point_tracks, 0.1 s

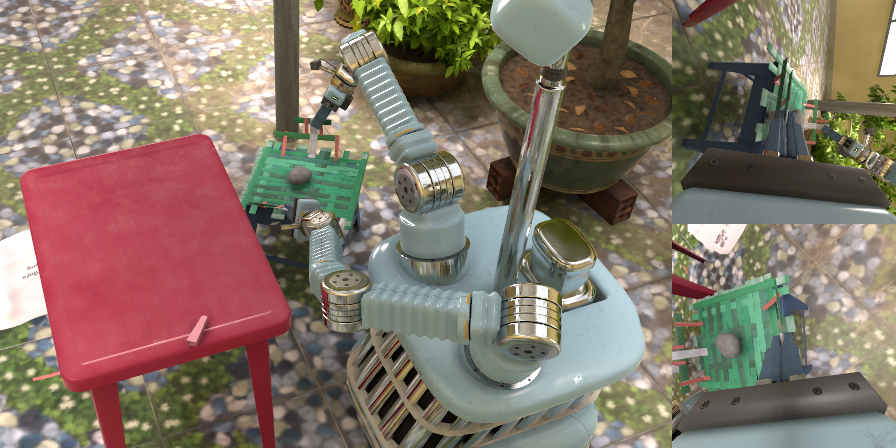R -51 -277 2421, -51 71 48, 15 -48 87, 4. L -111 -36 2187, -40 -24 88, 12 -97 -21, 4. Camera 1832, 3 -72 -69
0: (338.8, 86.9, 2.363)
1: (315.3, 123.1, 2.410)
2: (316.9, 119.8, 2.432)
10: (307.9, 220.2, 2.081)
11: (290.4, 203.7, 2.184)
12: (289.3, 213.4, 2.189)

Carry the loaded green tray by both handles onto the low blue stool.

0: (338.7, 88.0, 2.366)
1: (315.3, 123.9, 2.414)
2: (316.7, 120.9, 2.433)
10: (308.0, 220.8, 2.082)
11: (290.4, 205.2, 2.186)
12: (289.6, 213.2, 2.190)
